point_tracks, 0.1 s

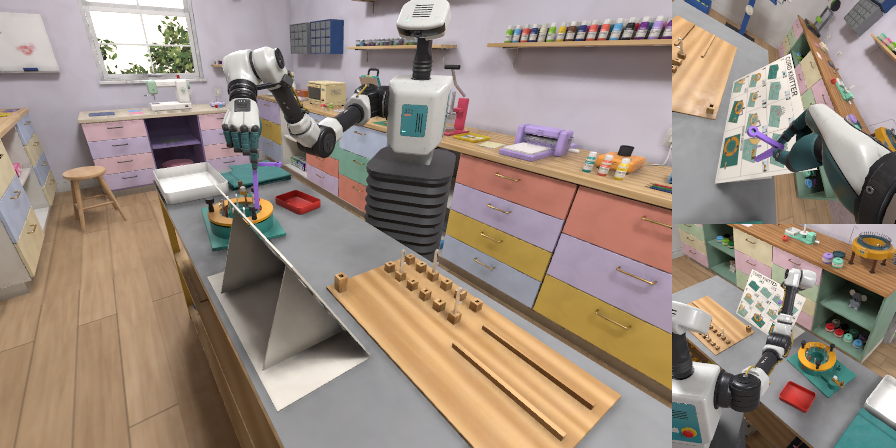R -186 -140 735, 1 92 39, 16 38 -91, 0, tips 16 35 125, 16 55 126, 6 45 63, -10 42 56, -22 41 51. Base. Camera 504, 1 -89 -46
0: (247.1, 105.2, 0.688)
1: (253.5, 160.5, 0.744)
2: (252.8, 162.4, 0.726)
3: (0.016, 0.035, 0.125)
4: (0.016, 0.055, 0.126)
5: (0.006, 0.045, 0.063)
6: (-0.010, 0.042, 0.056)
7: (-0.022, 0.041, 0.051)
base: (0.000, 0.000, 0.000)

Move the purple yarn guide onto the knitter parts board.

0: (270.8, 107.5, 0.663)
1: (276.0, 164.6, 0.719)
2: (276.9, 166.5, 0.701)
3: (0.017, 0.044, 0.122)
4: (0.018, 0.046, 0.123)
6: (-0.010, 0.043, 0.056)
7: (-0.021, 0.041, 0.051)
base: (0.000, 0.000, 0.001)
